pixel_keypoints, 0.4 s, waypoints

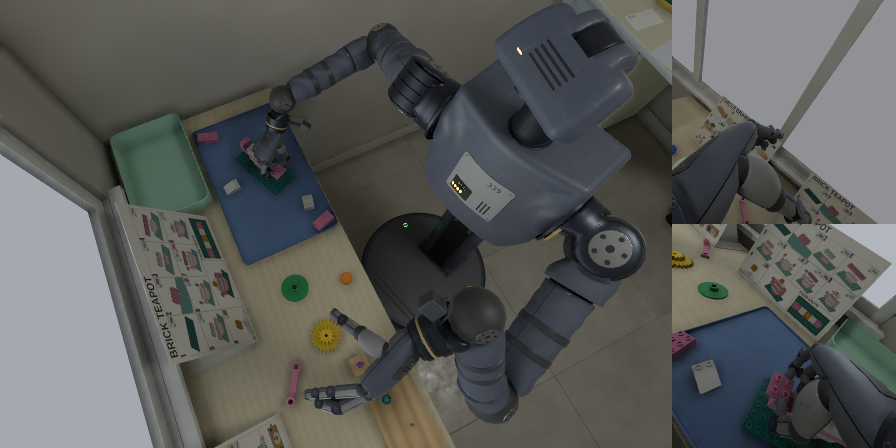R -177 -163 1215, 14 48 87, -68 68 -27, 15, tips 17 25 106, 17 66 107, 7 45 62, -10 42 56, -22 42 51. L -16 192 589, -84 -8 54, 29 -91 31, 96, tips 15 12 123, 21 -106 124, 4 -106 125, -13 -107 122, -28 -104 102. Base. Camera 1160, 0 -36 -93

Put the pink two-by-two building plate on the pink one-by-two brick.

R430379497446411499436425497t500497500i500503500m500500500r500499501l500500500 L562728500 B500500500
